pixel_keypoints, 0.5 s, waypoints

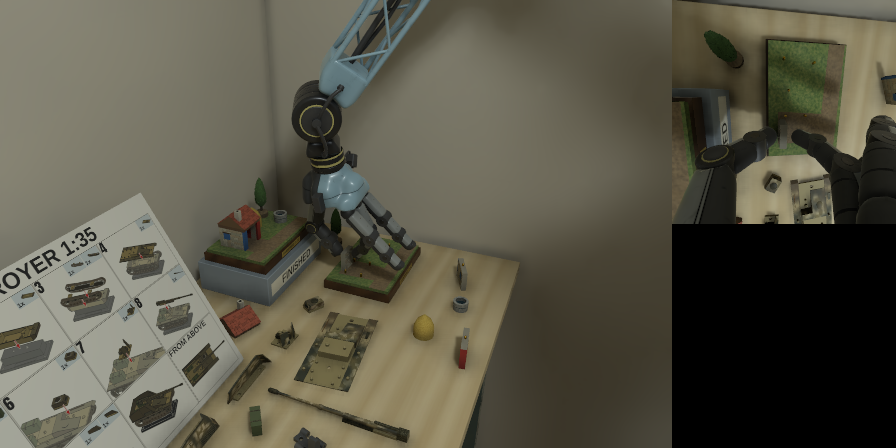R 19 44 1081, 18 82 54, 89 10 -45, 19, tips 0 -22 175, 30 115 165, 0 20 178, -30 115 165. Camera 610, -1 -88 -47

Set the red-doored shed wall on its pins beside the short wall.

R532456398532535415557539411t500496500i500508493m500504500r500508493
